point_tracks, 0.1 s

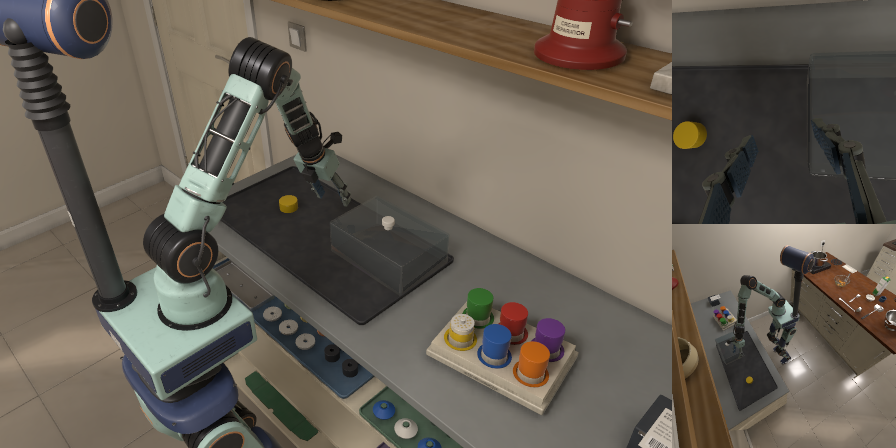R -9 -80 1653, 26 52 81, 85 28 -46, 74. Base. Camera 1865, -5 -81 -59
0: (319.4, 168.3, 1.556)
1: (317.6, 189.8, 1.674)
2: (346.0, 198.5, 1.631)
base: (0.000, 0.000, 0.000)

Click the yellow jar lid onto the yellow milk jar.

0: (306.9, 165.1, 1.597)
1: (302.9, 186.5, 1.715)
2: (332.5, 193.4, 1.680)
